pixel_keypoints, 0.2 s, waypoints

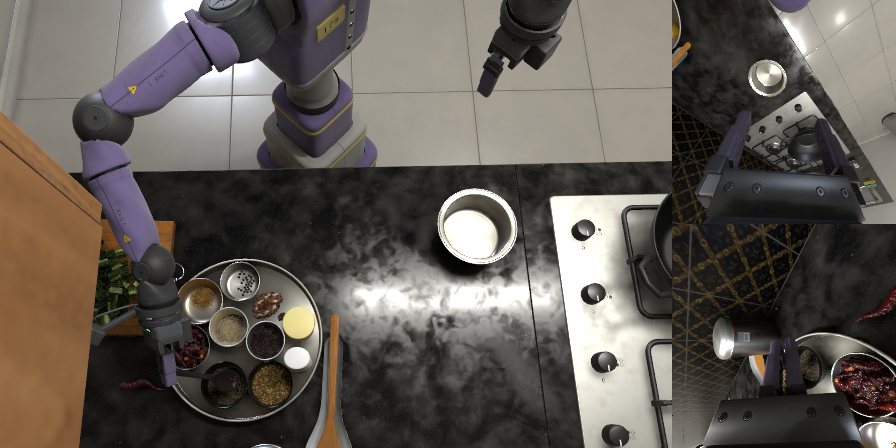R -259 236 931, 7 97 21, -59 -13 79, 3. L 217 -200 769, 0 31 95, 69 -69 22, 68. Camera 1084, 0 -31 -95

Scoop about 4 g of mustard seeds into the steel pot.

R337597474342713476336707470 L696174500
